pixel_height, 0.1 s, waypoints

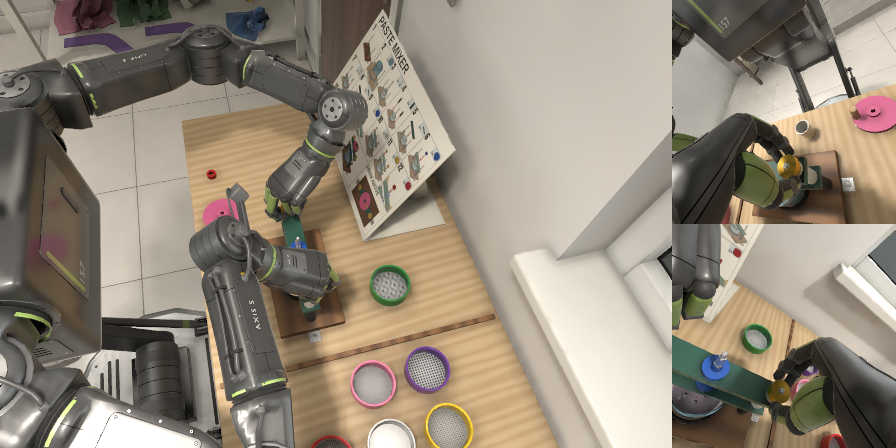R -33 754 346, 3 100 2, 99 -4 12, 25, tips 14 27 124, 25 66 125, 6 67 125, -10 41 57, -22 41 52. L -74 755 511, -3 100 -3, 78 4 62, 24, tips 17 -27 124, 24 -67 126, 5 -67 125, -10 -41 57, -22 -41 52. Base. Camera 916, 2 85 53, 100 -2 0

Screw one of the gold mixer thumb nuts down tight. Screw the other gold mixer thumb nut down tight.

R307285161499504500510t501494500i500507500m500506500r500500502l501500499 L288205160501503500511t499507500i500494500m500494500r500500502l501501501 B500500500
